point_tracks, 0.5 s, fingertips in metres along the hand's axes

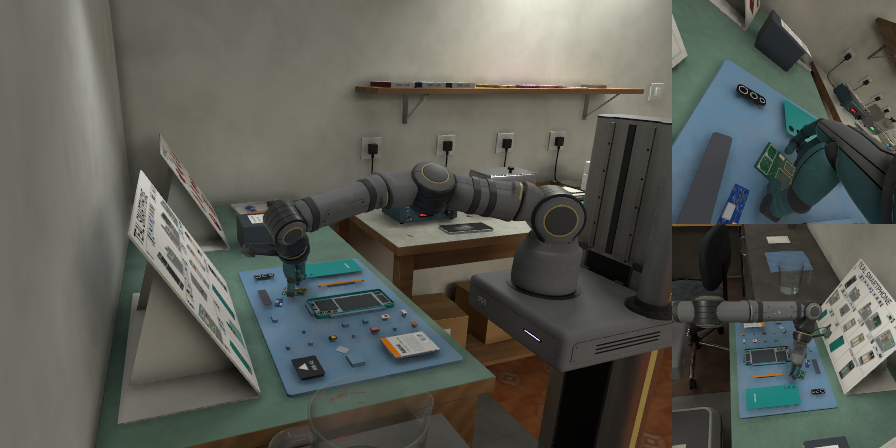R -87 142 1031, -1 95 32, 19 -31 93, 22, tips 13 14 91, 14 62 91, 5 37 56. Base. Camera 452, 1 -95 -30
0: (293.3, 237.0, 0.993)
1: (291.7, 294.1, 1.011)
2: (297.0, 285.3, 1.051)
3 thumb: (0.013, 0.014, 0.091)
4 index: (0.014, 0.062, 0.091)
5 middle: (0.005, 0.037, 0.056)
base: (0.000, 0.000, 0.000)

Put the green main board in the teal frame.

0: (295.9, 230.9, 0.991)
1: (293.6, 288.9, 1.006)
2: (299.2, 280.1, 1.048)
3 thumb: (0.013, 0.013, 0.091)
4 index: (0.013, 0.065, 0.091)
5 middle: (0.005, 0.036, 0.062)
